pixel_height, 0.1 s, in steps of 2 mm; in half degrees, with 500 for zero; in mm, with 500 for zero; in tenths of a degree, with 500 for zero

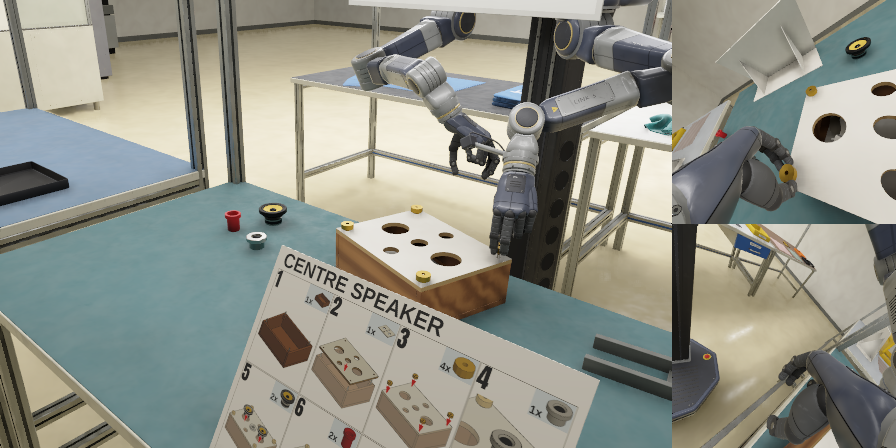R 310 430 1272, 0 100 0, 97 0 -26, 50, tips 14 14 124, 23 79 125, 6 80 125, -10 40 66, -22 39 59. L 316 487 1003, 0 100 0, 31 0 95, 18, tips 15 -29 124, 24 -62 126, 6 -62 125, -10 -43 56, -22 -42 51. Base. Camera 1433, 0 41 91, 100 -1 0

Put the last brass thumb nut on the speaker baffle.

R469170501500500500501t500500500i500500500m500500500r500500500l500500500 L499245472500500500485t503482495i498513496m500507497r500500500l501501501 B500500500
